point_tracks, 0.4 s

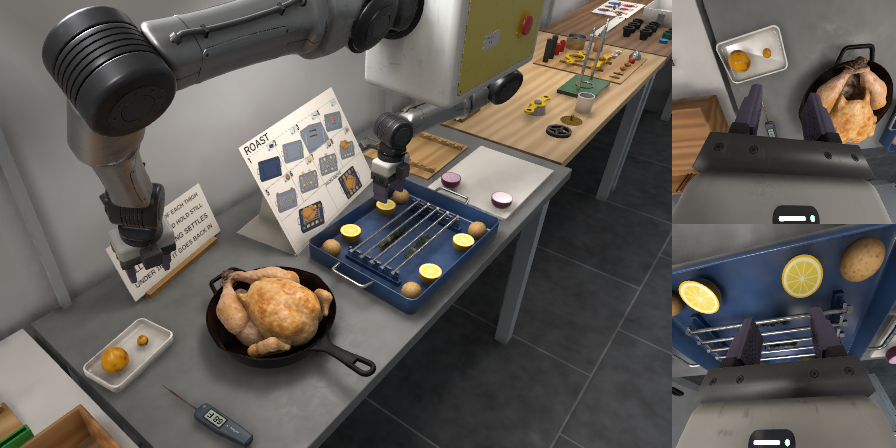R 137 -85 1411, 0 80 59, 65 -45 61, 60. L -342 75 985, -18 61 77, 82 -34 47, 50. Base. Camera 875, 0 -80 -60
0: (390.7, 149.3, 1.340)
1: (378.5, 196.8, 1.387)
2: (396.8, 184.0, 1.436)
10: (139.6, 223.6, 0.893)
11: (164.4, 257.2, 1.001)
12: (126.7, 271.7, 0.969)
base: (0.000, 0.000, 0.000)

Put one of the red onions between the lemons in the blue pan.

0: (421.1, 132.9, 1.383)
1: (408.4, 179.5, 1.430)
2: (425.2, 167.6, 1.479)
10: (139.6, 223.5, 0.893)
11: (164.4, 257.1, 1.001)
12: (126.6, 271.6, 0.969)
